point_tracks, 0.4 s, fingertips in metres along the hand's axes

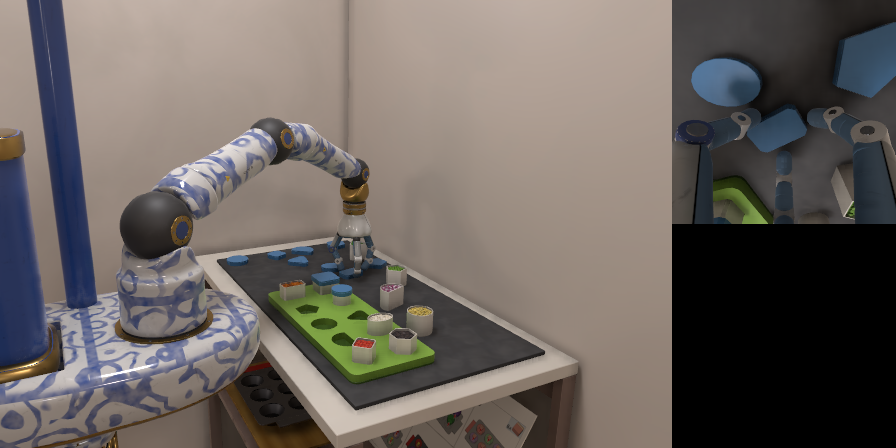R 47 115 1512, 0 97 26, 92 10 -37, 54, tips 0 -35 147, 30 18 146, -30 18 146. Base. Camera 542, 0 -96 -27
0: (353.3, 222.6, 1.481)
1: (339.9, 265.1, 1.526)
2: (366.4, 268.6, 1.498)
3 thumb: (0.000, -0.035, 0.147)
4 index: (0.030, 0.018, 0.146)
5 middle: (-0.030, 0.018, 0.146)
base: (0.000, 0.000, 0.000)

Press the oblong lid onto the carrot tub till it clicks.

0: (353.2, 225.0, 1.482)
1: (340.5, 267.4, 1.527)
2: (365.6, 270.9, 1.501)
3 thumb: (0.000, -0.032, 0.147)
4 index: (0.028, 0.017, 0.146)
5 middle: (-0.028, 0.017, 0.146)
